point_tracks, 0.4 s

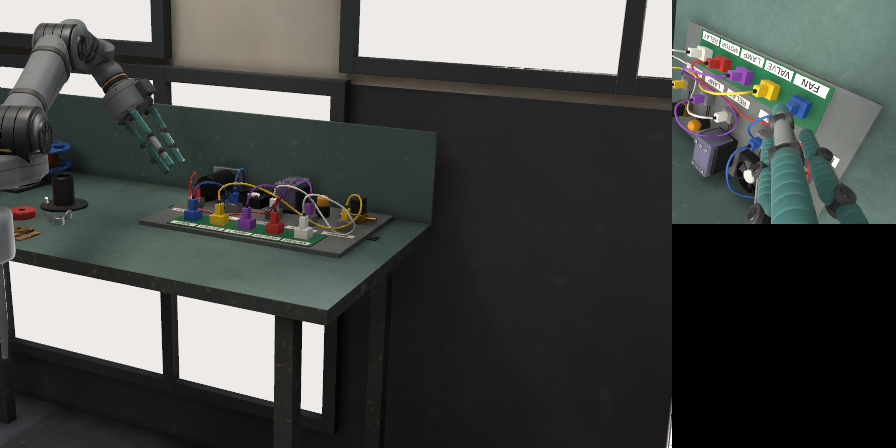R -374 -139 1868, 58 82 -4, -70 47 -53, 31. Base. Camera 555, 3 -96 -29
0: (138.8, 117.9, 1.873)
1: (178.3, 156.2, 1.882)
2: (159.8, 166.1, 1.855)
base: (0.000, 0.000, 0.000)

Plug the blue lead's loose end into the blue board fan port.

0: (134.7, 95.8, 1.847)
1: (174.8, 134.7, 1.855)
2: (155.9, 144.4, 1.828)
